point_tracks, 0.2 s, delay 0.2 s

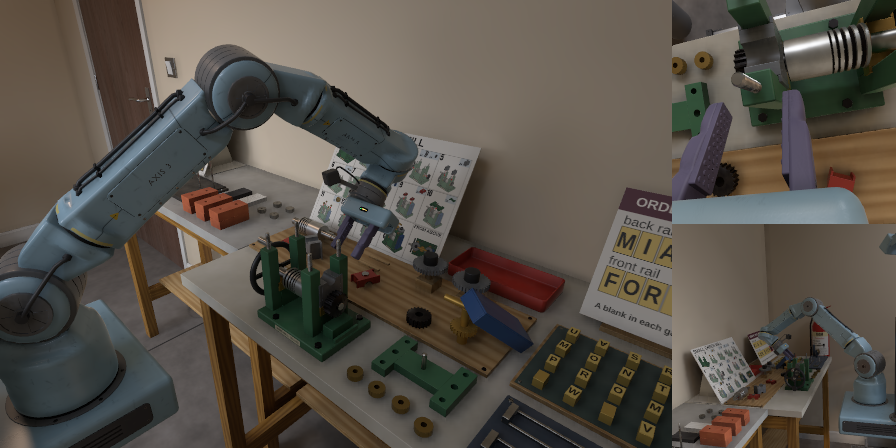R 7 36 780, -51 85 -16, -70 -30 65, 39. Base. Camera 1369, -1 -91 -42
0: (371.5, 187.5, 0.800)
1: (350.7, 248.1, 0.761)
2: (327.6, 237.5, 0.799)
base: (0.000, 0.000, 0.000)

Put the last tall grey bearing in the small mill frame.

0: (344.0, 171.9, 0.881)
1: (340.0, 230.0, 0.847)
2: (313.5, 223.8, 0.869)
